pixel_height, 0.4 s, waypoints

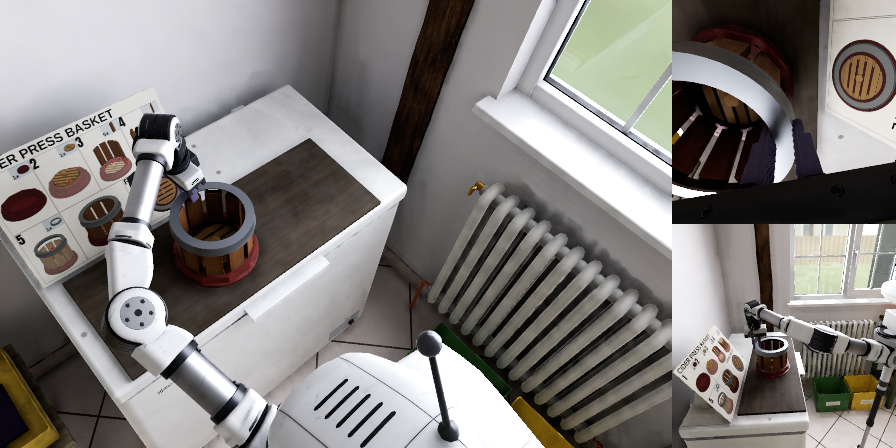R -220 1005 761, 12 99 12, -77 1 64, 18. Base. Camera 1167, 9 82 57, 99 -11 0

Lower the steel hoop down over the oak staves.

R189197146499500499491 B500500500
